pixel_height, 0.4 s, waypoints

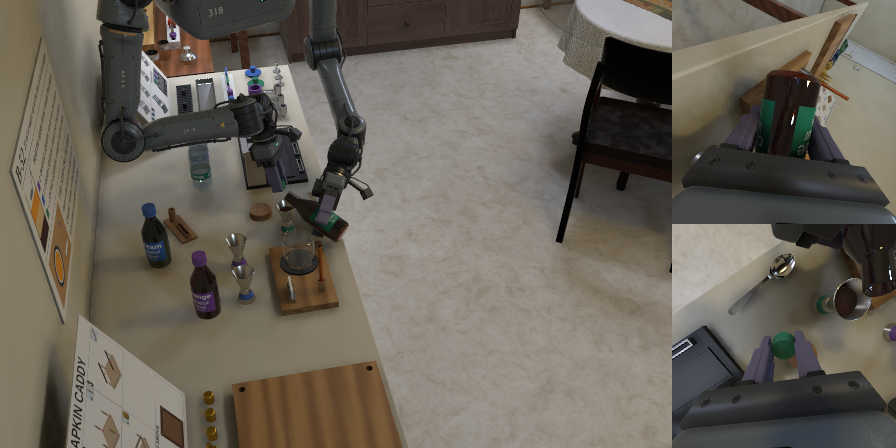R -176 1173 1636, 22 96 -20, -19 -16 -97, 31. L -67 1182 1472, -28 39 -88, 16 -88 -44, 62. Base. Camera 1251, -2 62 78, 100 3 0

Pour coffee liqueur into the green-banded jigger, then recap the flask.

R290166143482492487489 L324220077510500524479 B500500500
